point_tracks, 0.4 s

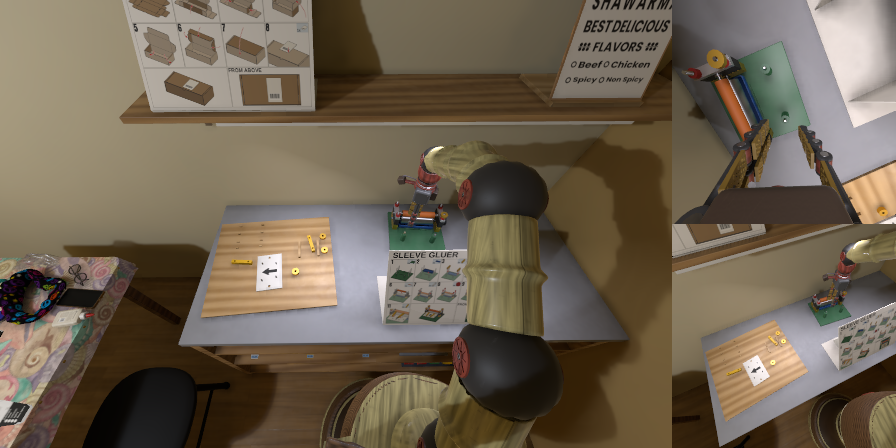R 302 -27 978, 1 60 80, -39 74 -55, 47. Base. Camera 932, 0 -61 -79
0: (420.2, 194.9, 0.882)
1: (413.8, 210.0, 0.996)
2: (410.1, 222.3, 0.960)
base: (0.000, 0.000, 0.000)

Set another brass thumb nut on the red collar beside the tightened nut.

0: (393.9, 201.9, 0.863)
1: (387.9, 216.2, 0.979)
2: (387.6, 229.9, 0.939)
